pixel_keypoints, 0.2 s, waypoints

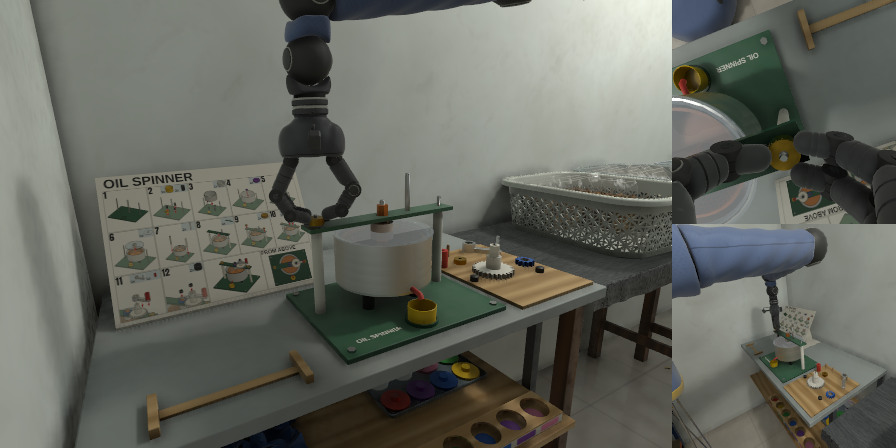R -36 -7 684, 3 97 25, -100 5 -5, 17, tips 0 -22 158, 15 17 161, -15 17 160. Base. Camera 353, -4 -97 -25

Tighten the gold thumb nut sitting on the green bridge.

R475392501485495495472494507t500502499i500497499m500497499 B500500500
